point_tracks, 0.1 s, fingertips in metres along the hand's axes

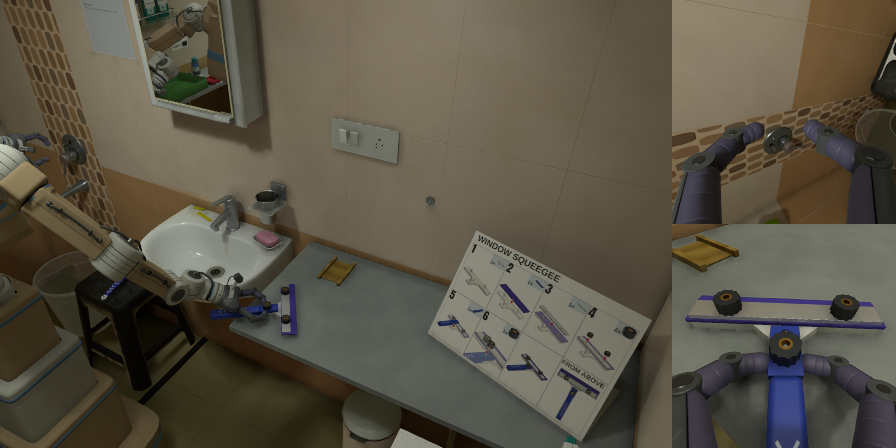R -201 251 1506, 87 35 36, 10 57 -81, 23, tips 0 -20 130, 0 20 131. L -997 -249 1759, 29 -2 96, -10 99 5, 35, tips 0 26 146, 0 -26 147. Base. Camera 1076, -1 -82 -57
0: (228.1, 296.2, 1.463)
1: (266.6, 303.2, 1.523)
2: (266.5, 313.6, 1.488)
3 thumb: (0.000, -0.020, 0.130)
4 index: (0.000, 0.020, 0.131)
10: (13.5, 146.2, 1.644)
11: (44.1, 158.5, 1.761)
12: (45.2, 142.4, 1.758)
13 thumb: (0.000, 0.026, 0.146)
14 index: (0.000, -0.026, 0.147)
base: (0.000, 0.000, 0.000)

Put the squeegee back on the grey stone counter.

0: (228.2, 296.1, 1.463)
1: (266.6, 305.0, 1.517)
2: (266.6, 311.9, 1.494)
3 thumb: (0.000, 0.000, 0.116)
4 index: (0.000, -0.011, 0.110)
10: (13.5, 146.0, 1.644)
11: (44.0, 158.2, 1.760)
12: (45.1, 142.2, 1.757)
